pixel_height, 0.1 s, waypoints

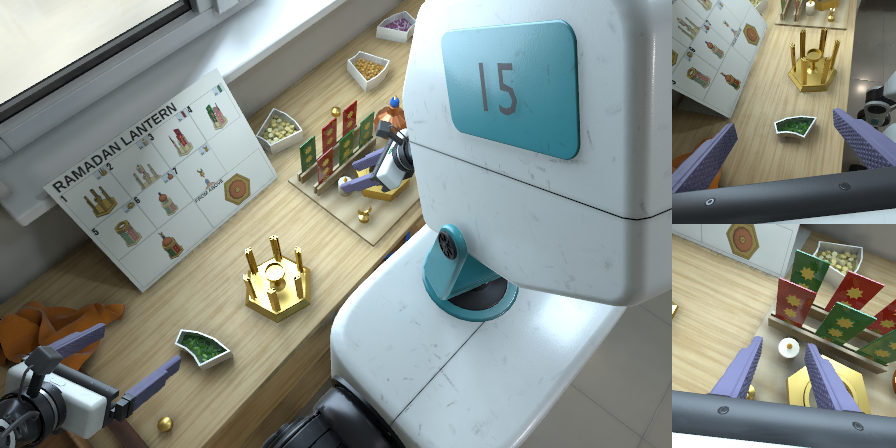R 41 882 647, -58 77 27, 41 0 91, 57. L -312 735 208, 25 74 62, 93 0 -37, 128. Base. Camera 978, 0 86 51, 100 0 0

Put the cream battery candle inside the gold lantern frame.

R354174096500491500500 L134348243 B500500500
